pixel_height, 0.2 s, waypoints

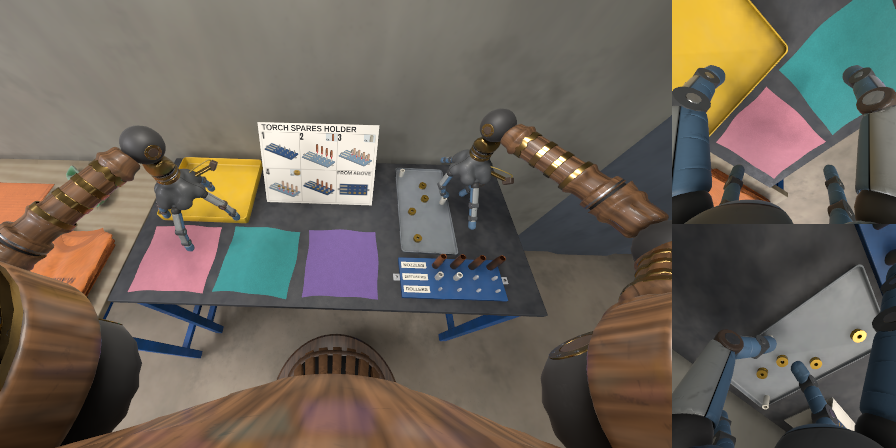R 421 726 561, 0 100 -1, -100 0 -9, 37, tips 0 -28 178, 146 0 158, 0 28 179, -146 0 158. L -424 679 439, 0 100 0, 100 0 -3, 195, tips 0 110 179, 110 0 179, 0 -110 179, -110 0 179. Base. Camera 847, 0 86 51, 100 0 0

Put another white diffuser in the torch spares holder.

R451188107501500499499t500500500i500500500m500500500r500500500 L200214168500500500500 B500500500
